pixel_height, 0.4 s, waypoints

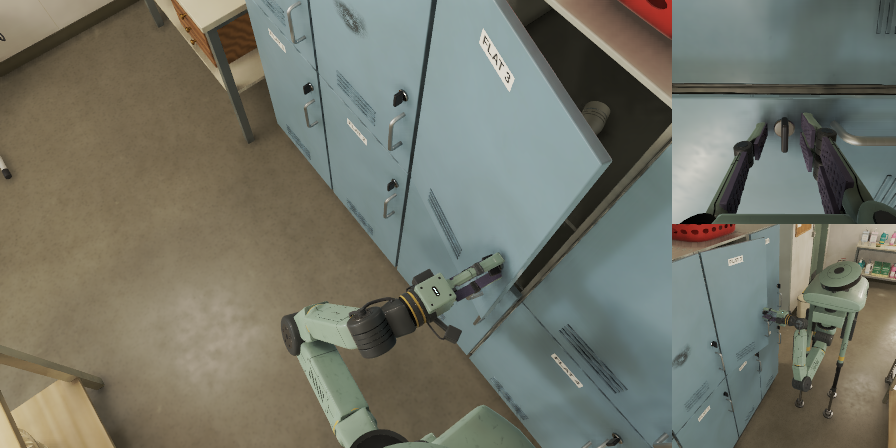R 227 993 329, 88 2 48, -2 100 -1, 42. Camera 1279, -5 92 39, 100 5 0

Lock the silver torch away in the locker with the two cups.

R531244286501488498500
